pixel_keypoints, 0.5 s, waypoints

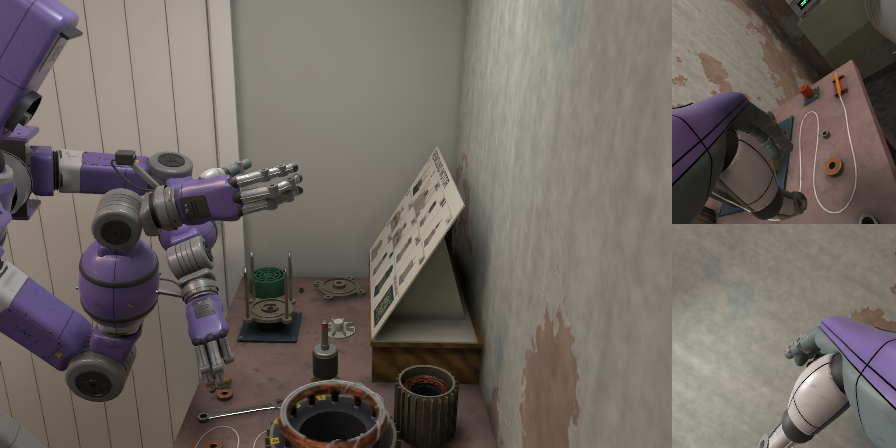R -102 -81 955, 73 -40 56, 66 17 -73, 96, tips 15 -12 123, 21 106 124, 4 106 125, -13 107 122. L -210 265 1124, 22 96 16, -28 -10 96, 43, tips 15 -18 124, 24 -76 126, 6 -76 125, -10 -40 66. Base. Camera 747, 0 -94 -35

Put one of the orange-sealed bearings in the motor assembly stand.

R362463500409412500454423500 L351666467370757466369777468t500500500i500500500m500500500r500500500 B500500500
